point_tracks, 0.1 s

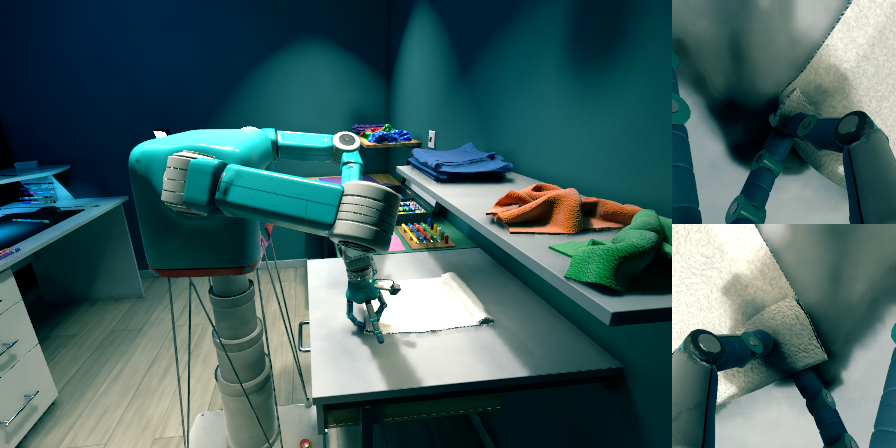R 82 244 882, 19 92 34, -96 25 -16, 24, tips 0 -19 123, 94 0 111, 0 19 123, -96 0 108. L 85 180 1086, 20 92 33, 97 -14 -20, 1, tips 0 13 122, 85 0 118, 0 -1 124, -85 0 118. Base. Camera 1298, -3 -94 -33
0: (359.8, 278.5, 0.842)
1: (375.8, 317.4, 0.885)
2: (359.2, 322.5, 0.879)
3: (0.000, -0.019, 0.123)
4: (0.094, 0.000, 0.111)
5: (0.000, 0.019, 0.123)
6: (-0.096, 0.000, 0.108)
10: (355.4, 246.2, 1.046)
11: (365.8, 280.6, 1.084)
12: (359.3, 281.4, 1.088)
13: (0.000, 0.013, 0.122)
14: (0.085, 0.000, 0.118)
15: (0.000, -0.001, 0.124)
16: (-0.085, 0.000, 0.118)
base: (0.000, 0.000, 0.000)

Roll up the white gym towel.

0: (359.9, 280.8, 0.844)
1: (375.7, 319.7, 0.887)
2: (359.2, 324.8, 0.880)
4: (0.097, 0.000, 0.108)
10: (355.3, 247.0, 1.048)
11: (365.4, 281.4, 1.086)
12: (359.0, 282.1, 1.089)
13: (0.000, -0.013, 0.103)
14: (0.085, 0.000, 0.117)
15: (0.000, 0.036, 0.084)
